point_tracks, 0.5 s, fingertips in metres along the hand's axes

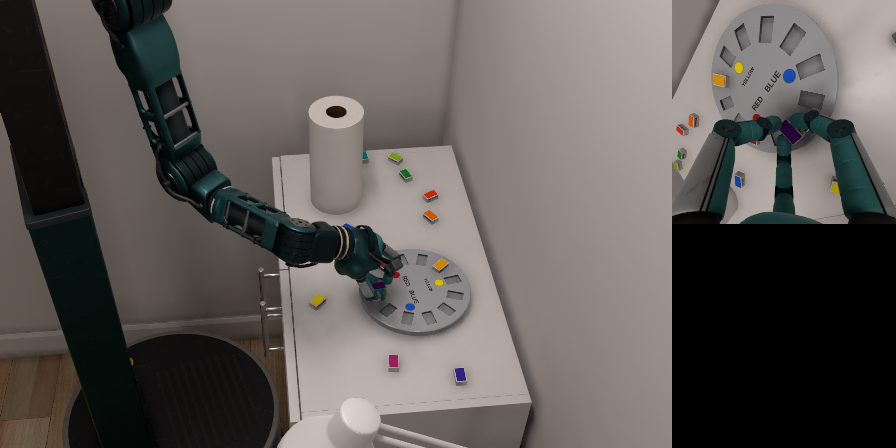R 85 111 1630, 41 53 74, -82 57 5, 16, tips 0 -12 149, 15 9 152, -17 10 152. Base. Camera 1255, 0 -73 -69
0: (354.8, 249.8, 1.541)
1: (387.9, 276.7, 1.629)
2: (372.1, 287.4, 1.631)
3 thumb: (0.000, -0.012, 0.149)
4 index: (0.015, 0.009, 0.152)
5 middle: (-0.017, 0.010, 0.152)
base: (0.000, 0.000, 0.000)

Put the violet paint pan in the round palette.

0: (354.7, 255.4, 1.550)
1: (384.3, 283.8, 1.639)
2: (375.0, 290.3, 1.640)
3 thumb: (0.000, -0.013, 0.149)
4 index: (0.009, 0.006, 0.148)
5 middle: (-0.010, 0.006, 0.148)
